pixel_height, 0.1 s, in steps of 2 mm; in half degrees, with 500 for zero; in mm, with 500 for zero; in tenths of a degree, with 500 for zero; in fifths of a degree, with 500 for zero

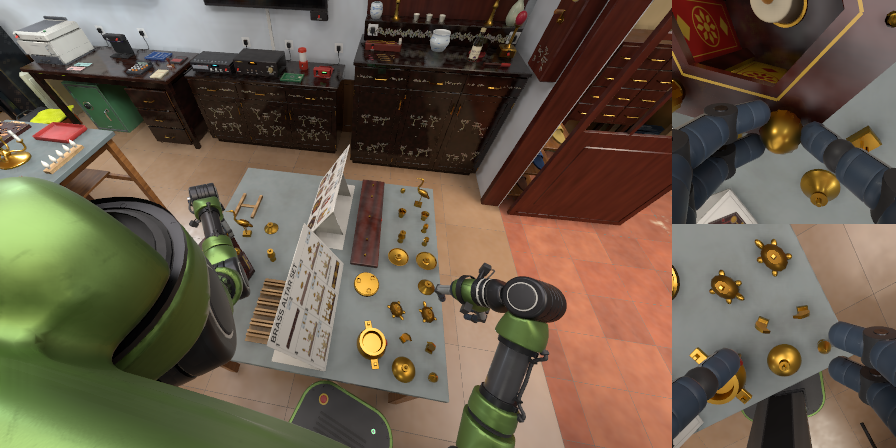R 315 674 244, 10 99 14, 84 0 -55, 53, tips 0 -36 145, 12 35 146, -12 34 146. L -428 835 584, 14 98 -15, -65 21 73, 19, tips 0 18 145, 12 -17 147, -12 -18 147. Base. Head 28 53. Camera 1820, 0 80 60, 100 0 0

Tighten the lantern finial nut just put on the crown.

R455304573500500500501i500500500m500500500 L225234493499447500505t500503500i500497500m500497500 B500500500
